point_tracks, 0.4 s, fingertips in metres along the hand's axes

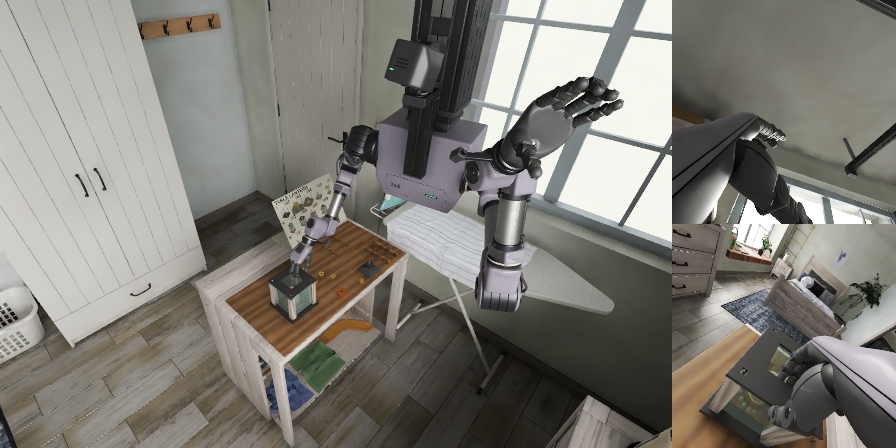R -151 214 1613, -4 81 58, -67 41 -62, 33, tips 15 23 124, 23 71 125, 5 71 126, -12 43 56, -28 40 50. L 295 -122 483, -10 38 -92, -35 85 39, 96, tips 15 12 123, 26 -105 124, 5 -106 125, -16 -106 122, -40 -102 103. Base. Camera 1322, 0 -79 -61
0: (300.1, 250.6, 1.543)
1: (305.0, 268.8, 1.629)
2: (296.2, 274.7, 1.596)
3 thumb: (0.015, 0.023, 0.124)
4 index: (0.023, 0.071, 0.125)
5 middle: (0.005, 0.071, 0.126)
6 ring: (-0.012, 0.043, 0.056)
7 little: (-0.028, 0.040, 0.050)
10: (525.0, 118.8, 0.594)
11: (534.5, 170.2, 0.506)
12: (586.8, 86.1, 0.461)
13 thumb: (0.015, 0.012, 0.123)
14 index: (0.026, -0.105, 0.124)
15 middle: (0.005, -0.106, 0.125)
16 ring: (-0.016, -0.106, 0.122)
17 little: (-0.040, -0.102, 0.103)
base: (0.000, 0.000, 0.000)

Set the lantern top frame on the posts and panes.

0: (300.2, 251.7, 1.545)
1: (303.7, 270.7, 1.626)
2: (297.3, 274.9, 1.602)
3 thumb: (0.018, 0.056, 0.112)
4 index: (0.022, 0.053, 0.120)
5 middle: (0.005, 0.052, 0.118)
7 little: (-0.027, 0.040, 0.051)
10: (525.0, 118.8, 0.593)
11: (534.5, 170.1, 0.506)
12: (586.8, 86.1, 0.461)
